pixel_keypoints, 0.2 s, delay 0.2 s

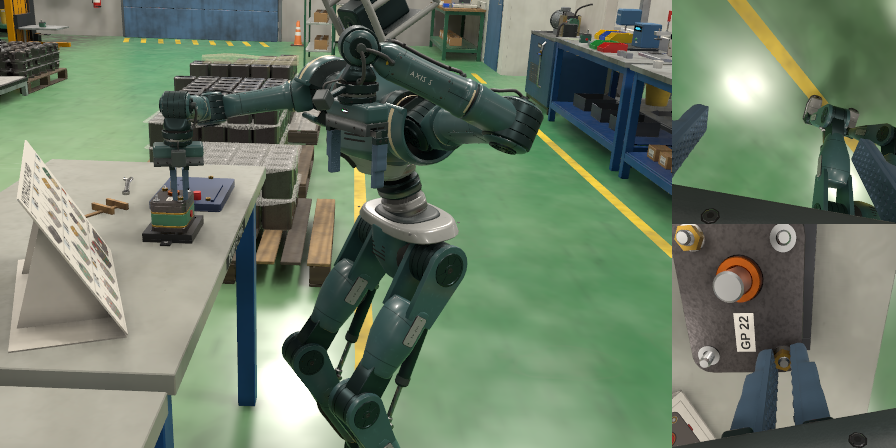R -362 -69 1723, -3 94 33, 98 -4 20, 12. L 32 -87 1250, -2 95 32, -58 -27 76, 110. Base. Camera 623, 3 -94 -33

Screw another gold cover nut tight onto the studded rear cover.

R342379500335455499354454501 B500500500
